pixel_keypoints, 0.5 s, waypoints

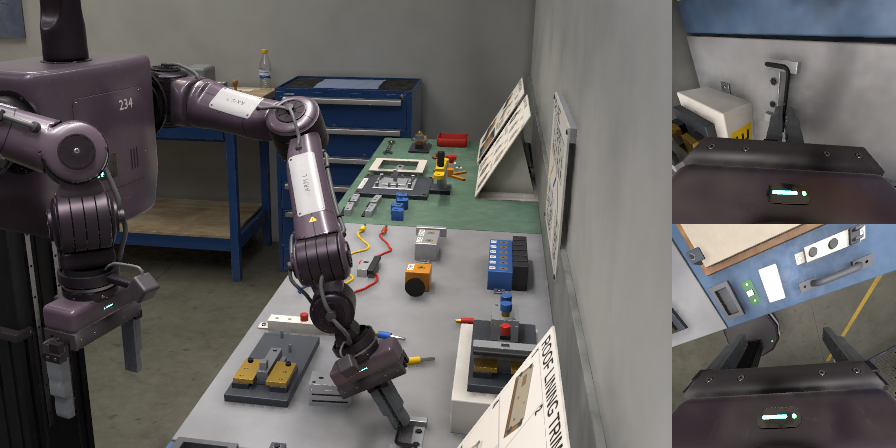R -287 194 972, 0 95 31, -43 28 -86, 110. L 99 303 1241, 49 85 17, -85 42 32, 4. Base. Camera 694, -1 -95 -31

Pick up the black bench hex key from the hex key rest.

R256599500300700500227772500 L530643481550748486561744489 B500500500
